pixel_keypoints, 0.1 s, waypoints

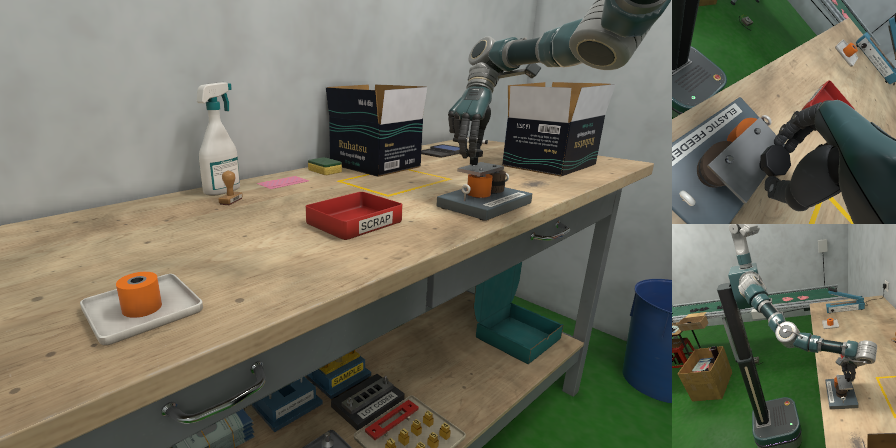R 307 -165 994, 2 94 35, -58 29 -76, 35, tips 15 22 124, 24 72 125, 7 72 125, -10 43 56, -22 42 51. Base. Camera 317, -2 -94 -35

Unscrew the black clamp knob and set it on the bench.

R642306498649387484625391511t500497500i500503500m500503500r500499502l501499501 B500500500
